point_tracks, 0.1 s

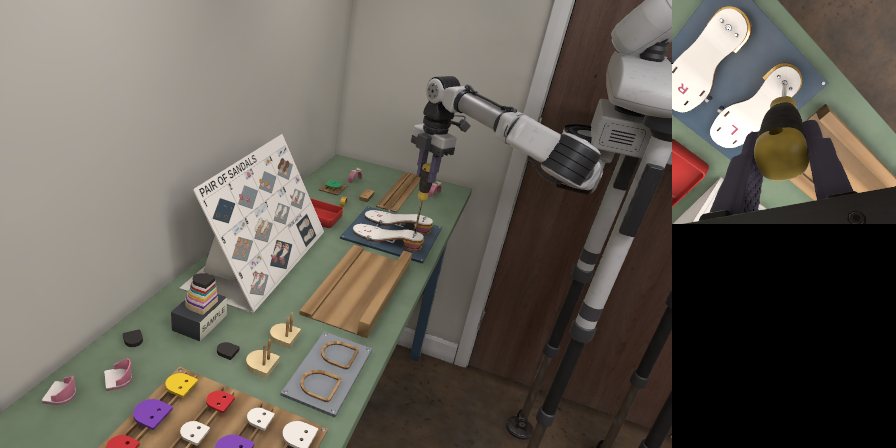R 237 -129 1428, -11 87 47, 58 44 -68, 31. Base. Camera 761, 11 -88 -47
0: (434.3, 130.0, 1.372)
1: (418.8, 170.1, 1.446)
2: (432.3, 177.5, 1.411)
base: (0.000, 0.000, 0.000)

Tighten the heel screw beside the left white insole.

0: (434.2, 129.8, 1.371)
1: (417.7, 171.6, 1.434)
2: (432.9, 175.7, 1.421)
